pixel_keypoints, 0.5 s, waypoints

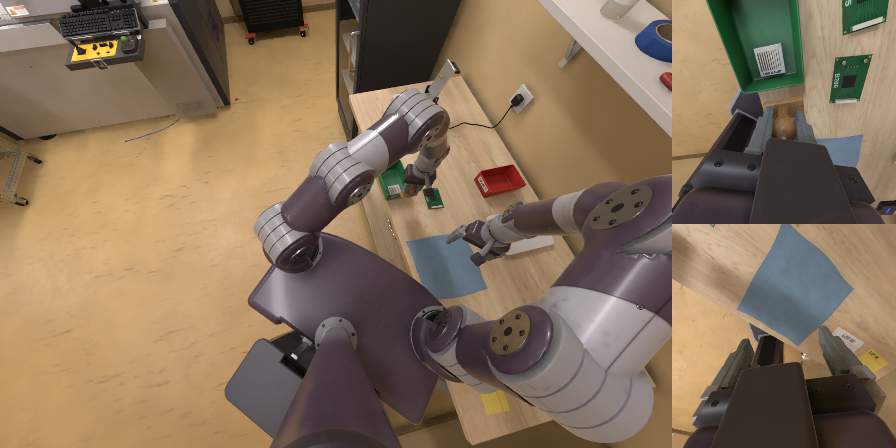R 396 72 679, 0 36 93, 85 49 -19, 94. L 284 -131 851, 0 37 93, 99 12 -5, 30. Camera 1770, 0 -36 -93

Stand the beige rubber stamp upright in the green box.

R654514501611519501647547501 L565371572562403563553402562
